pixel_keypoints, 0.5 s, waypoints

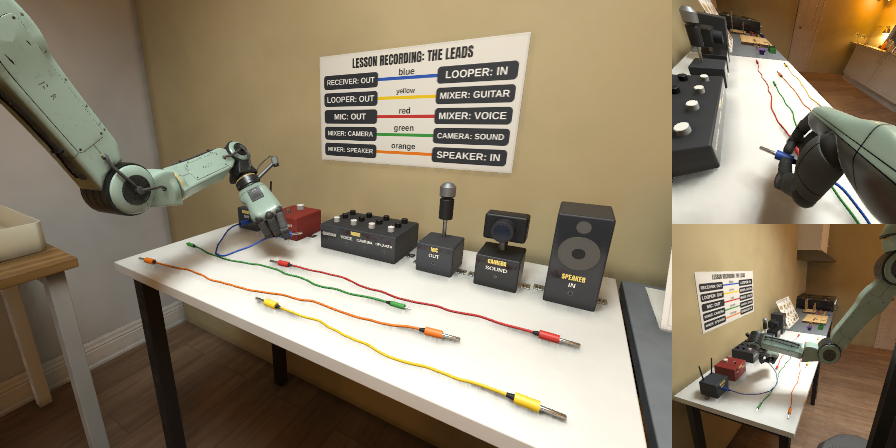R -139 35 967, 36 83 44, 35 31 -88, 0, tips 22 47 128, 24 75 130, 8 54 76, -14 52 67. Base. Camera 375, -1 -96 -30

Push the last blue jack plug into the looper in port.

R413458554426508563430512568t502513493i502487494m500500501r500500500 B500500500
